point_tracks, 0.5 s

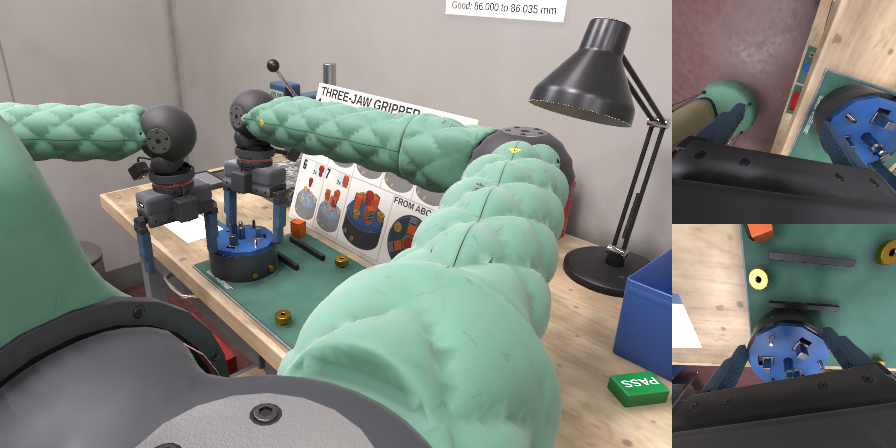R -152 8 1033, -6 94 32, 83 23 -51, 104. L -259 52 936, 0 91 41, 74 -27 61, 104. Camera 508, 0 -91 -41
0: (253.8, 163.8, 0.994)
1: (228.7, 219.7, 1.065)
2: (279.0, 235.2, 1.001)
10: (172.7, 186.9, 0.887)
11: (213.3, 243.1, 0.974)
12: (146.0, 265.8, 0.898)

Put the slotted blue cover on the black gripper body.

0: (253.2, 164.3, 0.994)
1: (226.3, 219.9, 1.065)
2: (279.3, 236.3, 0.999)
10: (169.5, 187.7, 0.883)
11: (211.3, 243.4, 0.971)
12: (143.0, 267.0, 0.895)
